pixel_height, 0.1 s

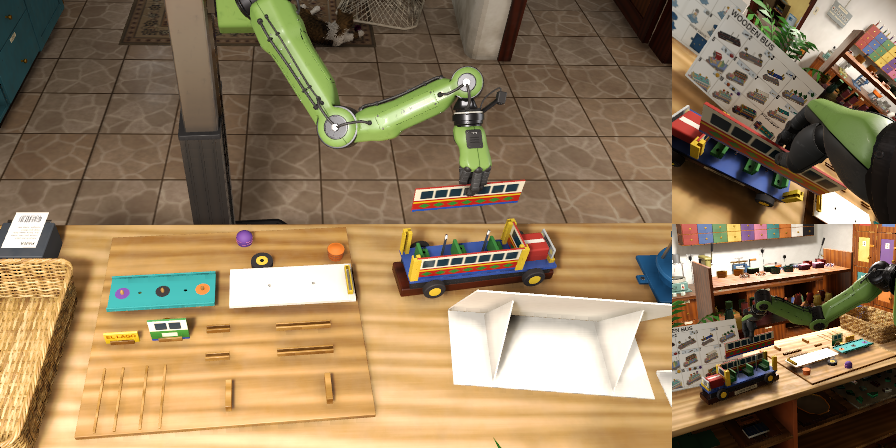R 334 915 1019, 0 100 -2, 13 -2 -99, 0, tips 15 38 124, 24 53 126, 6 54 125, -10 43 55. Base. Camera 1172, 3 72 70, 100 -4 0

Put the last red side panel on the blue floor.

R470188252500500500499t501511496i498493497m500495498r500500500 B500500500
